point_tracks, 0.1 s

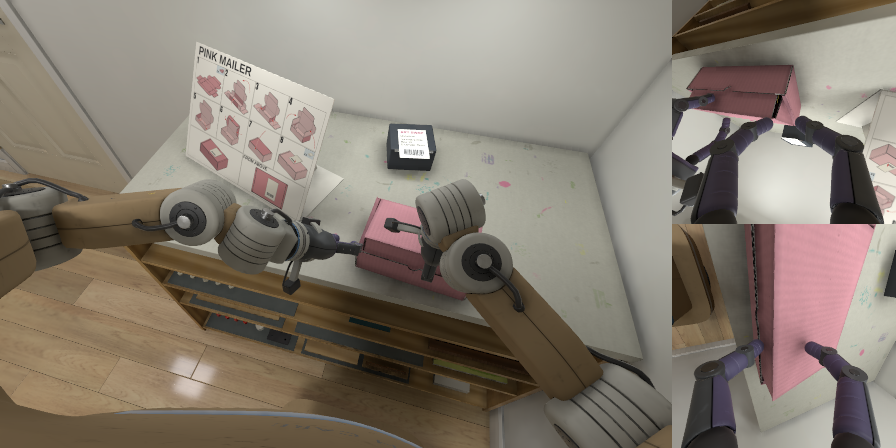R 186 54 637, 19 30 94, 31 -92 23, 48, tips 0 -32 146, 0 33 147. L 14 33 622, 51 6 86, -82 -26 51, 25, tips 0 21 146, 0 -20 146. Base. Head 16 53. Camera 652, 0 -60 -80
0: (438.4, 234.7, 0.525)
1: (427.5, 268.1, 0.630)
2: (436.1, 234.9, 0.645)
3: (0.000, -0.032, 0.146)
4: (0.000, 0.033, 0.147)
10: (304.6, 239.9, 0.519)
11: (332.3, 237.4, 0.634)
12: (352.4, 244.3, 0.611)
13: (0.000, 0.021, 0.146)
14: (0.000, -0.020, 0.146)
base: (0.000, 0.000, 0.000)
head: (0.278, 0.927)

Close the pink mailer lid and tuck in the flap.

0: (444.7, 242.2, 0.517)
1: (426.5, 272.4, 0.625)
2: (436.0, 237.4, 0.639)
3: (0.000, -0.034, 0.146)
10: (304.7, 240.0, 0.519)
11: (332.4, 237.5, 0.634)
12: (352.6, 244.4, 0.611)
13: (0.000, 0.022, 0.146)
14: (0.000, -0.021, 0.146)
head: (0.276, 0.926)
